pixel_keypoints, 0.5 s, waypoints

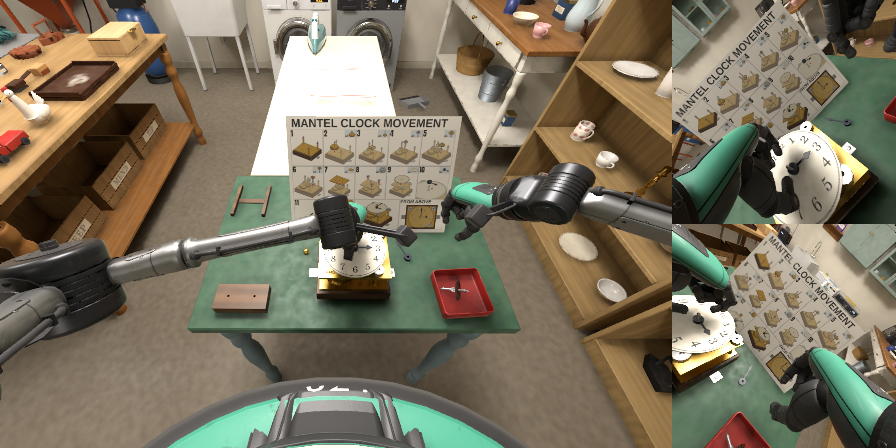R 240 6 574, -1 61 79, -34 -75 57, 17, tips 15 24 124, 15 69 125, 6 43 74, -10 40 66, -21 39 60. L 36 40 602, 0 62 79, -22 77 -60, 19, tips 17 -23 106, 17 -70 107, 7 -44 73, -10 -40 65, -21 -39 59. Base. Head 0 52. Camera 1488, 0 -62 -78

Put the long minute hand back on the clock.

R639440499619511503611495497t500500500i500500500m500500500r500500500l500500500 L520459467515527475517510469t500499500i500501500m500500501r500500501l500500501 B500500500 E500500
